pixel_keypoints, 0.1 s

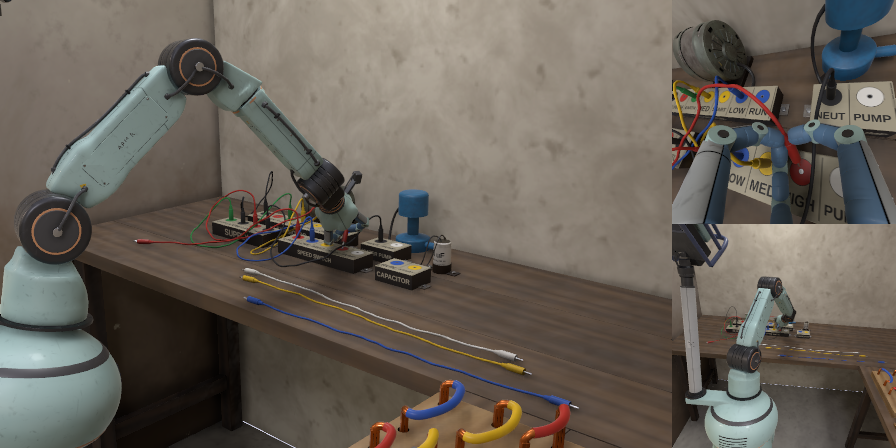R 23 14 1808, 21 40 89, 44 78 -45, 4, tips 0 -8 131, 11 7 133, -9 0 130. Base. Camera 560, -1 -96 -26

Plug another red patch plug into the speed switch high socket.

R498477498506504498510513499t500507495i486491489m511499494
